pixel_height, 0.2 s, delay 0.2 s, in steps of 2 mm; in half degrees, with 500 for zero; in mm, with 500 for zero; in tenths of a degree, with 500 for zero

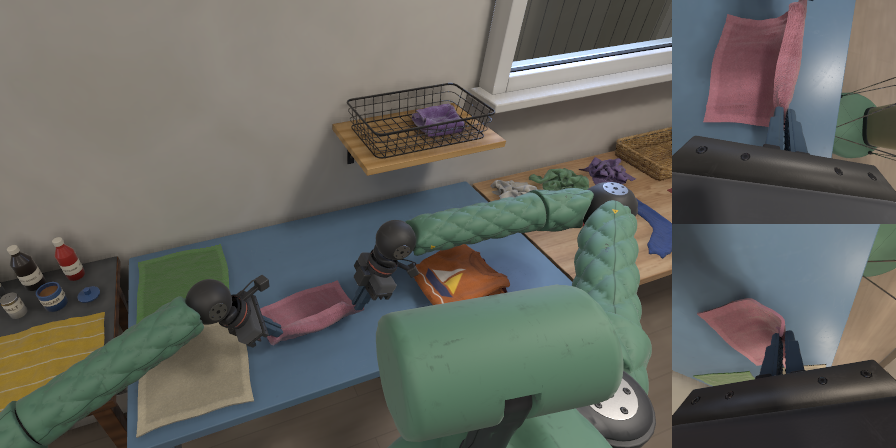R 46 834 704, -37 92 -8, 37 7 -93, 6. L -149 833 625, 52 81 27, 37 7 -92, 4. Base. Camera 1714, -1 64 77, 100 1 0

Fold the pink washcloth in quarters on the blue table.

R356300439499499499502 L274327441499499499496 B500500500
